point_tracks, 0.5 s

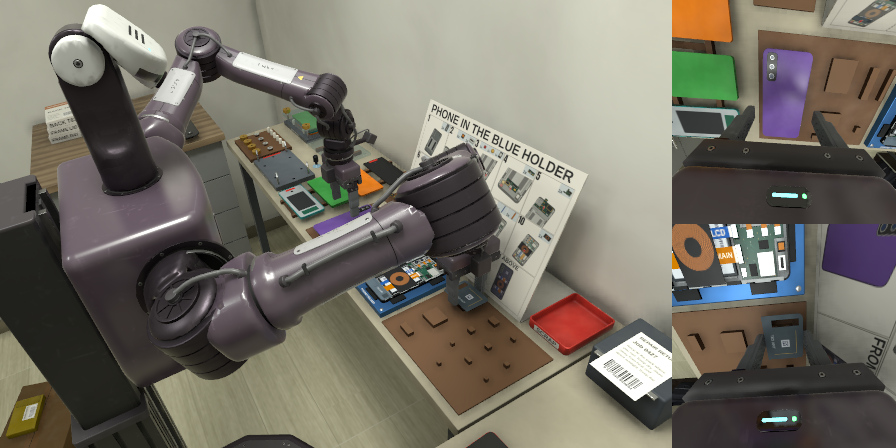R 256 133 952, 12 81 58, 88 -35 31, 54. L 23 -52 1182, 11 80 58, 45 48 -75, 83. Base. Camera 723, -11 -80 -58
0: (467.9, 242.8, 0.883)
1: (450.1, 298.1, 0.941)
2: (480.3, 283.2, 0.964)
10: (338.9, 158.2, 1.112)
11: (354.5, 211.4, 1.143)
12: (334.7, 192.5, 1.220)
base: (0.000, 0.000, 0.000)

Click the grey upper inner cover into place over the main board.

0: (443.3, 220.6, 0.917)
1: (428.3, 275.0, 0.976)
2: (456.6, 261.8, 0.998)
10: (338.8, 158.2, 1.112)
11: (354.4, 211.4, 1.143)
12: (334.6, 192.5, 1.220)
